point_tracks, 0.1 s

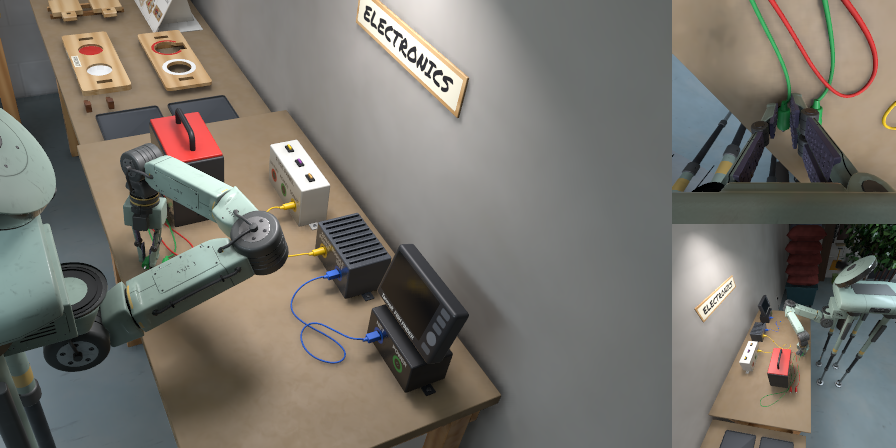R -438 72 1565, -11 83 55, 99 11 3, 15. Base. Camera 1146, 10 -75 -66
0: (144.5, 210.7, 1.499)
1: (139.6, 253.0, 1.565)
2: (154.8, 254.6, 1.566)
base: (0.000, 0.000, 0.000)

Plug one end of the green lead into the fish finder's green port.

0: (144.6, 200.4, 1.480)
1: (143.1, 244.1, 1.545)
2: (151.8, 245.0, 1.546)
